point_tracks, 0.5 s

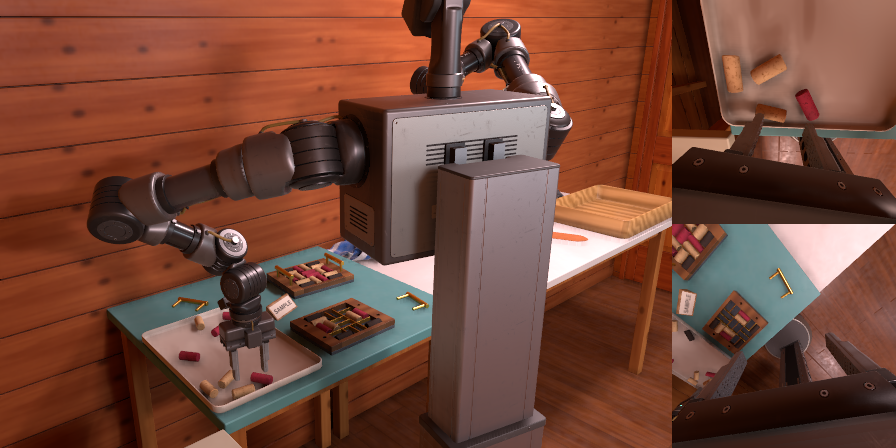R 225 -72 1517, 1 95 31, 99 -6 16, 110. L -188 320 1279, 2 95 32, 88 -17 45, 55. Base. Camera 766, -1 -95 -32
0: (423.0, 149.6, 1.480)
1: (397.2, 196.6, 1.507)
2: (445.3, 193.8, 1.528)
10: (245.6, 319.6, 1.241)
11: (265.3, 363.9, 1.296)
12: (233.2, 373.5, 1.262)
base: (0.000, 0.000, 0.000)

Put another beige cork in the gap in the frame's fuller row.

0: (423.3, 149.7, 1.481)
1: (397.5, 196.6, 1.509)
2: (445.5, 193.8, 1.529)
10: (237.8, 325.6, 1.231)
11: (257.9, 370.0, 1.286)
12: (225.3, 379.9, 1.252)
